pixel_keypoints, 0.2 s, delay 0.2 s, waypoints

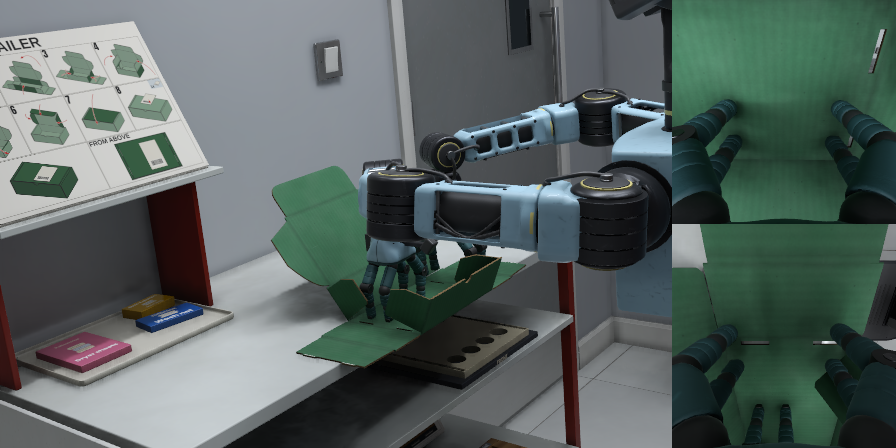R 213 83 1712, 11 96 25, 78 7 -62, 79, tips 19 -48 131, 19 48 131, -19 48 131, -19 -47 131. L 105 137 1609, 11 96 25, -61 26 -74, 81, tips 19 48 131, 19 -49 131, -19 -49 131, -19 48 131. Base. Camera 1412, -11 -96 -25

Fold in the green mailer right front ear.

R627447547608534546655541546t500499500i500500500m500499500r500500500 L553527502542640501577610503t501500501i500497501m500499500r500499501 B500500500
